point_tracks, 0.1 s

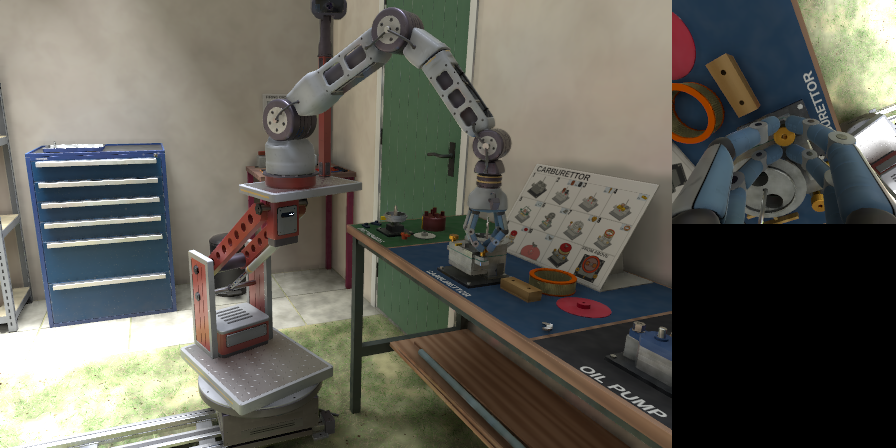R 374 52 1269, -1 97 25, -100 -2 5, 5, tips 18 -12 146, 18 9 146, -18 10 145, -18 -10 146. Base. Camera 473, 1 -97 -25
0: (486.6, 197.1, 1.240)
1: (487.7, 243.8, 1.269)
2: (477.7, 243.6, 1.270)
3: (0.018, -0.012, 0.146)
4: (0.018, 0.009, 0.146)
5: (-0.018, 0.010, 0.145)
6: (-0.018, -0.010, 0.146)
base: (0.000, 0.000, 0.000)

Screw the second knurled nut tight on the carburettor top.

0: (486.7, 196.0, 1.239)
1: (488.2, 241.6, 1.277)
2: (477.4, 243.5, 1.260)
3: (0.018, -0.016, 0.147)
4: (0.018, 0.017, 0.147)
5: (-0.018, 0.016, 0.146)
6: (-0.018, -0.017, 0.147)
